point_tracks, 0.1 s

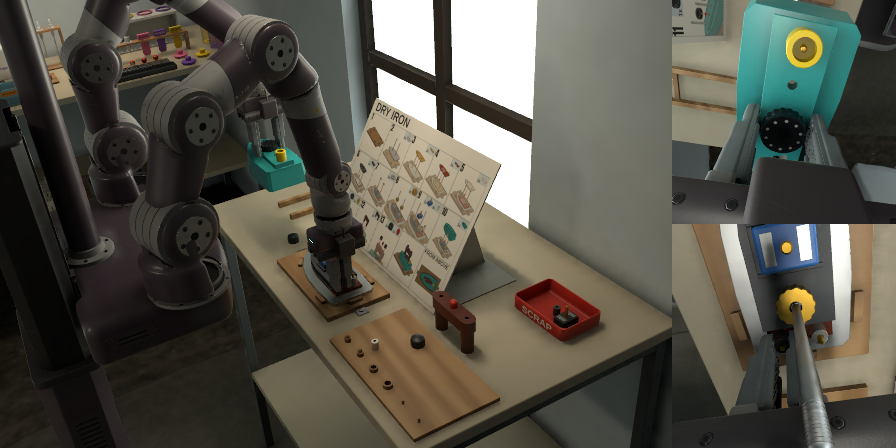R 9 108 1384, 10 86 50, 88 -31 36, 12. L -142 -163 1537, 10 86 51, -88 31 -35, 42. Base. Camera 1664, -10 -86 -51
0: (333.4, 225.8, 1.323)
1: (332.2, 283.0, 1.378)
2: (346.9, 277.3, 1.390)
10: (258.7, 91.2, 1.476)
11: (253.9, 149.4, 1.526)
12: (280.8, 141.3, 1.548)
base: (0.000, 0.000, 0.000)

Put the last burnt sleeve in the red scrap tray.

0: (332.6, 215.2, 1.312)
1: (334.0, 272.3, 1.369)
2: (343.4, 268.7, 1.376)
10: (258.4, 90.9, 1.475)
11: (255.9, 148.4, 1.527)
12: (278.3, 141.7, 1.545)
